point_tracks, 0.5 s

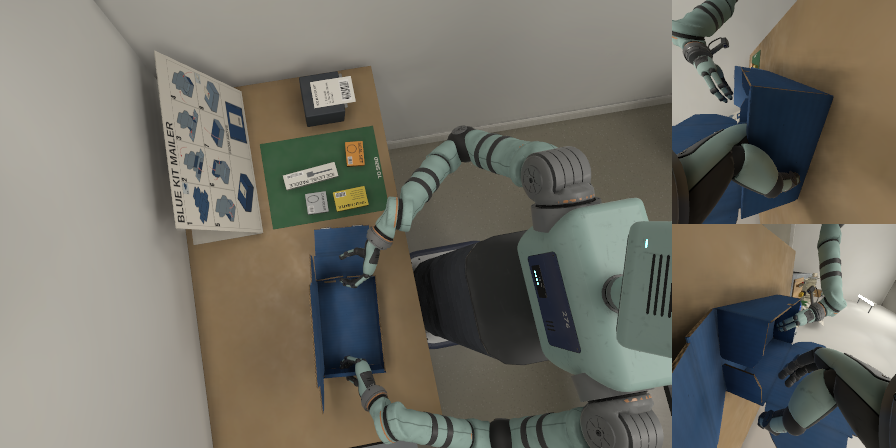R 22 112 1103, -81 23 55, 12 97 -22, 45, tips 13 10 104, 18 68 105, 3 67 105. L 27 378 1141, -58 18 80, 9 98 -16, 5, tips 12 -29 104, 18 -46 104, 3 -47 105. Base. Camera 1209, 2 -16 -99
0: (385.4, 259.2, 1.037)
1: (342.1, 255.0, 1.111)
2: (345.4, 280.9, 1.096)
3: (0.013, 0.010, 0.104)
4: (0.018, 0.068, 0.105)
5: (0.003, 0.067, 0.105)
10: (375.6, 373.1, 1.045)
11: (345.9, 374.0, 1.139)
12: (345.0, 364.1, 1.143)
13: (0.012, -0.029, 0.104)
14: (0.018, -0.046, 0.104)
15: (0.003, -0.047, 0.105)
base: (0.000, 0.000, 0.000)

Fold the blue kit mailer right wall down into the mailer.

0: (378.6, 227.7, 0.997)
1: (344.9, 233.7, 1.096)
2: (351.2, 260.6, 1.072)
3: (0.013, 0.007, 0.104)
4: (0.018, 0.070, 0.105)
5: (0.003, 0.071, 0.105)
10: (375.8, 373.0, 1.051)
11: (345.7, 372.9, 1.144)
12: (345.0, 364.9, 1.147)
13: (0.014, -0.042, 0.099)
14: (0.017, -0.040, 0.102)
15: (0.004, -0.043, 0.103)
